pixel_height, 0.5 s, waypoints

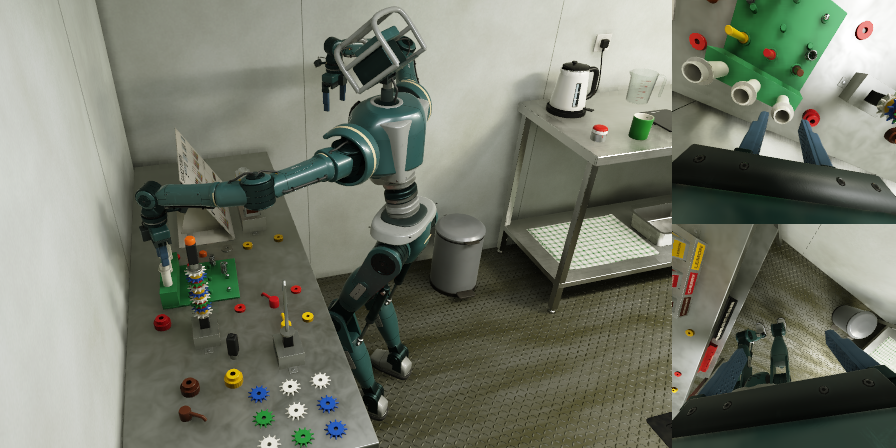R -6 805 2019, 0 100 0, 49 0 87, 110. L -501 987 1301, -1 100 0, 48 0 -88, 43. Base. Camera 1157, 0 56 83, 100 0 0

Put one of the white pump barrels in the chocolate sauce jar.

R334102353 L163263143
